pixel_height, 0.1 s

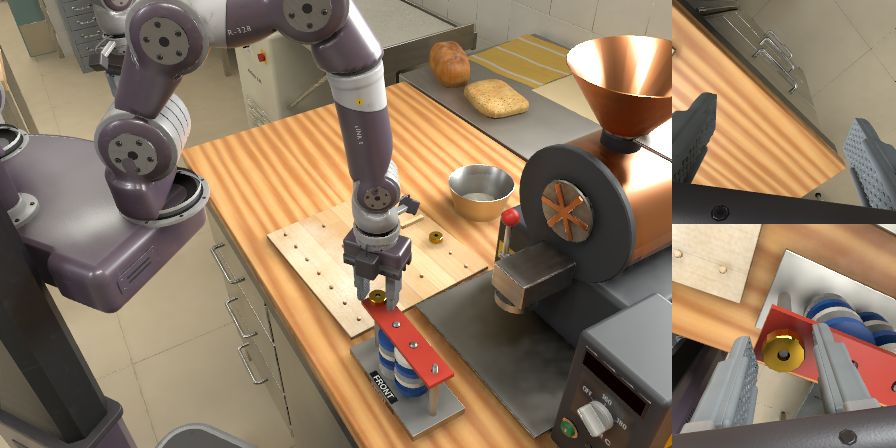R 22 703 676, -1 100 0, 88 1 -47, 42. L -418 531 1056, 0 100 0, -90 0 44, 94. Base. Camera 847, -4 63 78, 100 7 0

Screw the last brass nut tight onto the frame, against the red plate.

R381280161500487500500 L143105316500500500500 B500500500
